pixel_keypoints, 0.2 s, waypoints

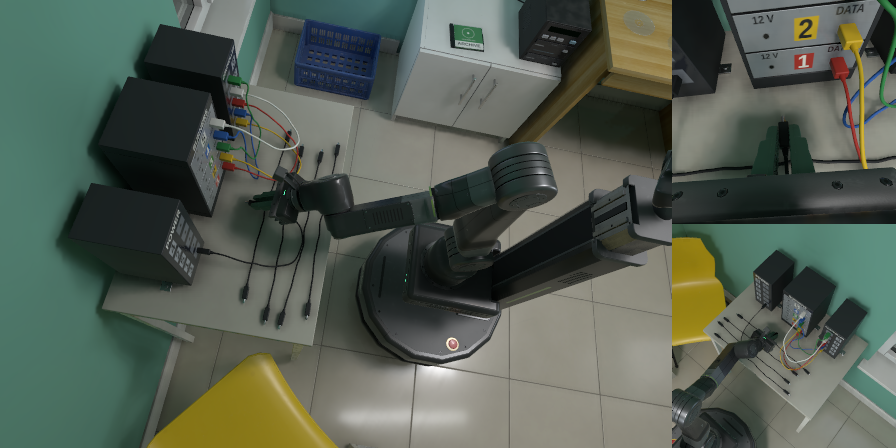R -189 -52 995, -82 6 57, 19 -91 37, 11. Base. Camera 1754, 11 -36 -93

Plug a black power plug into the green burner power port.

R471456481432470484433458480 B500500500
